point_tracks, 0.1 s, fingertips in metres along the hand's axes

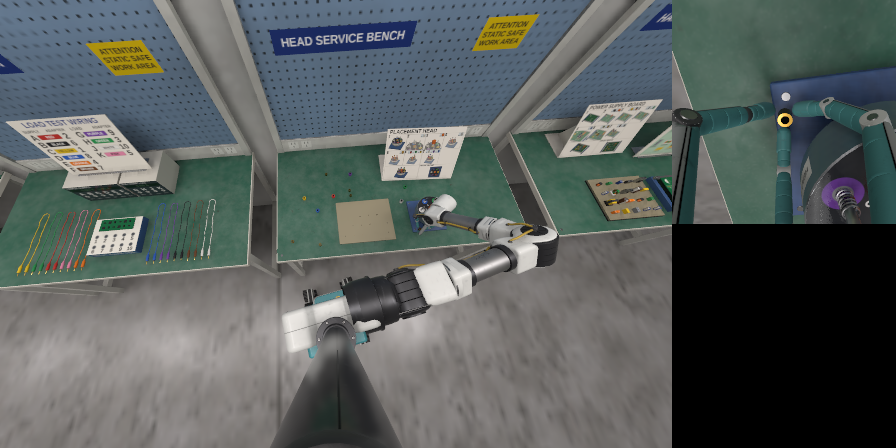R 459 27 1224, 0 36 93, 53 -79 30, 21, tips 0 -17 199, 15 8 200, -14 8 199. Base. Camera 1181, -1 -36 -93
0: (427.4, 219.6, 1.112)
1: (417.4, 230.8, 1.218)
2: (420.6, 224.9, 1.230)
3 thumb: (0.000, -0.017, 0.199)
4 index: (0.015, 0.008, 0.200)
5 middle: (-0.014, 0.008, 0.199)
base: (0.000, 0.000, 0.000)

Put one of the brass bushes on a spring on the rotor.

0: (427.2, 219.8, 1.114)
1: (417.3, 230.9, 1.219)
2: (420.4, 225.0, 1.232)
5 middle: (-0.015, 0.008, 0.199)
